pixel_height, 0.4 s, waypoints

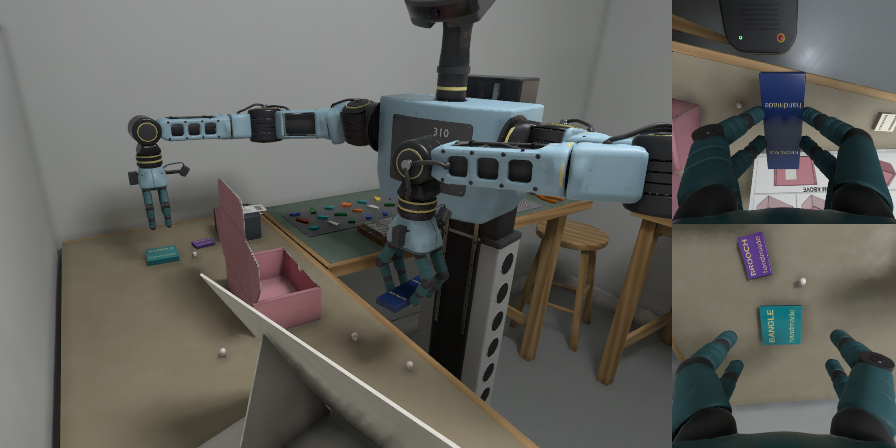R -454 402 1050, 2 100 -1, 43 -1 -90, 97, tips 19 -57 131, 19 56 131, -19 56 131, -19 -56 131. L 129 370 640, 0 100 0, 67 0 -74, 34, tips 18 24 130, 19 -27 131, -19 -26 131, -19 24 130. Base. Camera 521, 0 37 93, 100 -1 0

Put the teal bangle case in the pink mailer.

R156218111501501502501t500501500i500500500m500500500r500500500 L409287152500500500485t500477491i500540479m500540479r500462480 B500500500
